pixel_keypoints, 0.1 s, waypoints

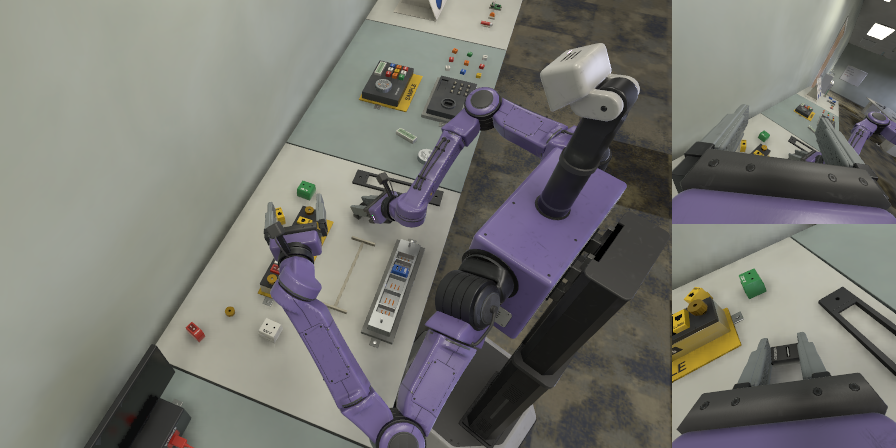R 73 -55 1455, -59 -9 80, 68 -58 44, 38. L -85 -38 1043, -5 -76 65, 98 -17 -11, 94. Base. Camera 1178, 1 -59 -80

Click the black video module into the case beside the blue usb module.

R551471494518475496529460493 L458536512474466516440476511 B500500500
